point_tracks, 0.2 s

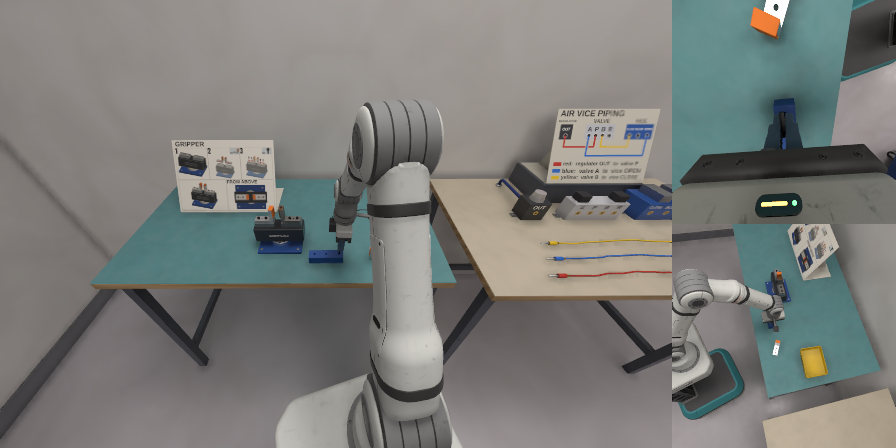R 16 76 825, -8 75 66, 0 66 -75, 4. Base. Head -17 41. Camera 669, 0 -75 -66
0: (343.3, 218.5, 0.746)
1: (339.7, 242.8, 0.834)
2: (339.8, 248.0, 0.816)
base: (0.000, 0.000, 0.000)
head: (-0.290, 0.722)

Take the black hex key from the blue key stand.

0: (343.7, 215.7, 0.738)
1: (340.0, 241.0, 0.824)
2: (340.1, 245.3, 0.809)
head: (-0.290, 0.721)
